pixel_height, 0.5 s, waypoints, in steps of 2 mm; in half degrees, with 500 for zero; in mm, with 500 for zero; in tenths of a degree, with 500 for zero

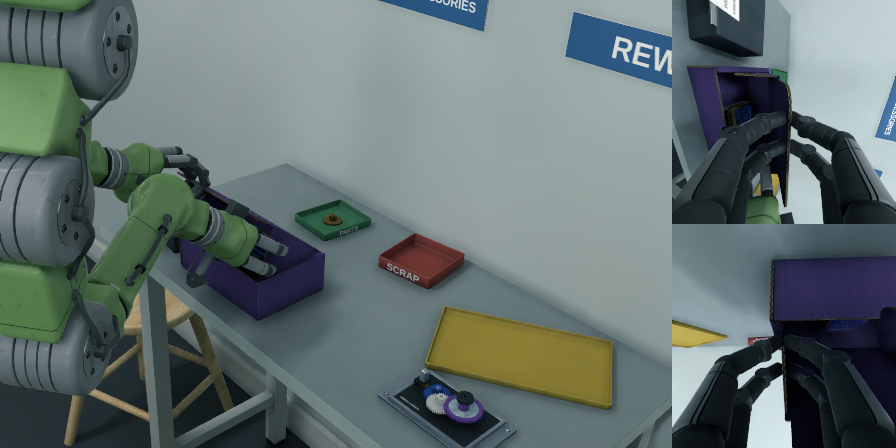R -70 675 1104, 57 62 54, -69 0 72, 0, tips 18 -8 146, 18 7 147, -18 8 146, -18 -8 147. L -200 585 1167, 65 44 62, 32 -90 30, 0, tips 18 10 146, 18 -4 146, -18 -4 145, -18 10 145. Base. Camera 1581, 2 48 87, 100 -5 0

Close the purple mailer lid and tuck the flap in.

R271255452500500500513t500494500i500507500m500505500r500493500 L193184498500500500501t500483492i500523486m500520488r500478488 B500500500
